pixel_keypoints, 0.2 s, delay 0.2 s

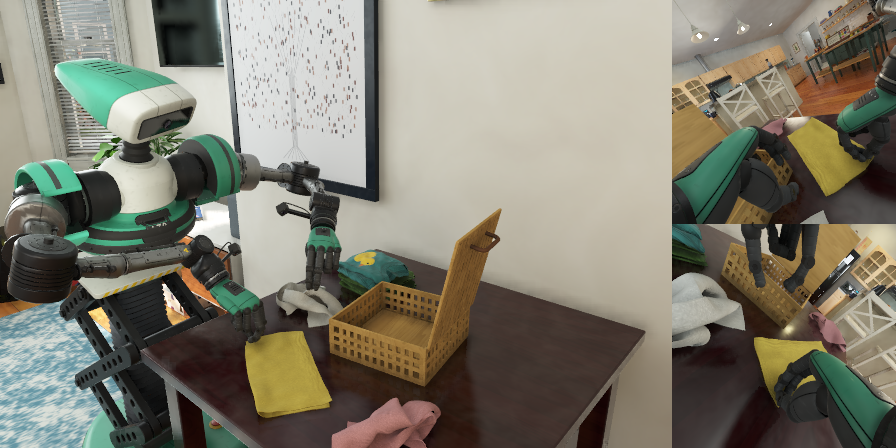R -187 248 1159, 11 96 26, 86 4 -51, 0, tips 16 46 121, 23 55 124, 6 52 123, -10 43 56, -22 42 51. L -53 134 1178, -10 99 -8, -9 8 99, 32, tips 15 -23 125, 23 -71 125, 7 -70 125, -10 -40 66, -22 -39 60. Camera 1352, -3 -95 -32

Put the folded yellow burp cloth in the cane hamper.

R404585492412658497418661497t500507497i499495498m500497499r500500500l501500500 L481508500475587503476588497t500500500i500500500m500500500r500500500l500500500
